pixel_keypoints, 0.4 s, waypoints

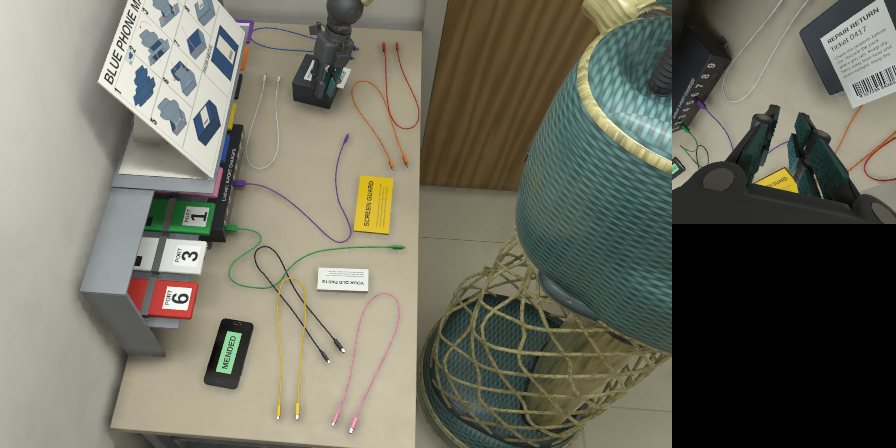R -33 -354 1674, -24 65 72, 87 -19 46, 23. Base. Camera 1396, 0 -52 -85

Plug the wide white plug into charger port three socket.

R522196506497255501512262496 B500500500
